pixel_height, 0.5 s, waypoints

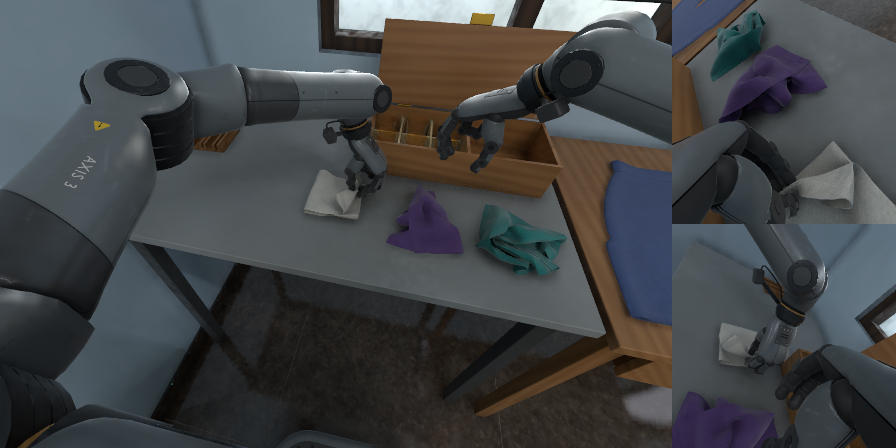R 223 318 436, -1 100 0, -69 0 72, 40, tips 17 19 124, 26 75 125, 6 75 125, -13 41 67. L 48 472 527, -33 94 8, -91 -34 23, 5, tips 18 -39 122, 25 -61 124, 6 -60 124, -13 -41 61. Base. Head 12 49. Camera 506, 0 75 66, 100 0 0

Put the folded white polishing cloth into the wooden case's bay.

R461156188500500500501t500499500i500500500m500500500r500500500 L366187039493500468521t499512502i500494501m500493501r500501504 B500500500 E500499
